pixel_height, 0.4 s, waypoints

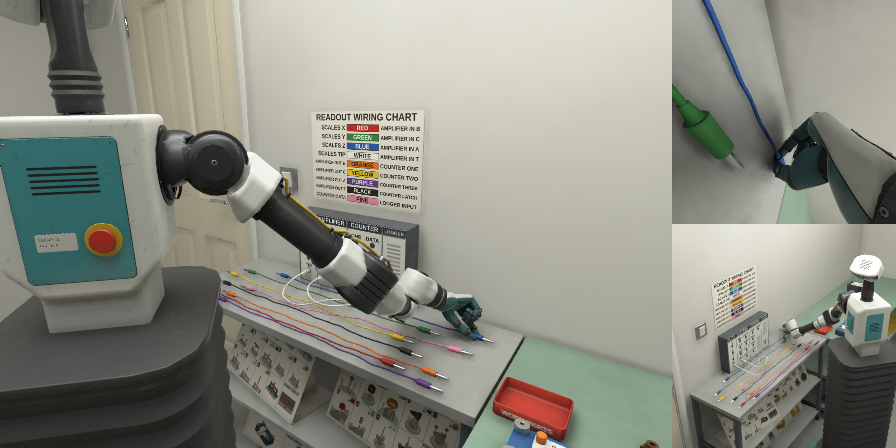R 353 582 952, 55 73 -40, 61 -2 79, 1, tips 14 36 124, 15 60 127, 6 44 73, -10 40 65, -21 39 59. Base. Camera 595, -1 28 96, 100 2 0

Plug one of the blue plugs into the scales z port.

R472332016500500501499t503517494i504479492m500500496r500500496l501500496 B500500500
